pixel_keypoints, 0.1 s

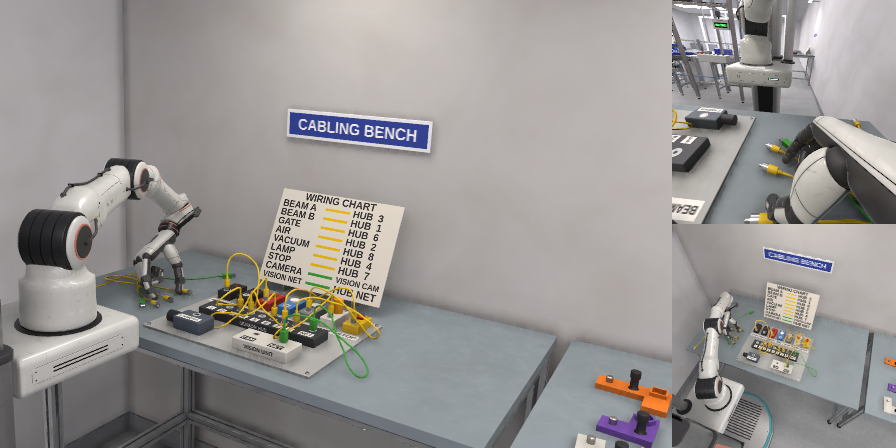R -496 197 1920, 31 94 -15, -67 11 -74, 37, tips 21 26 175, 20 106 177, 9 62 105, -14 57 94, -31 55 85. Base. Camera 671, 6 -97 -22

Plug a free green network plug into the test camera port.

R320542500341596503321604499t499495500i501505499m500500500r500501499l500500500 B500500500
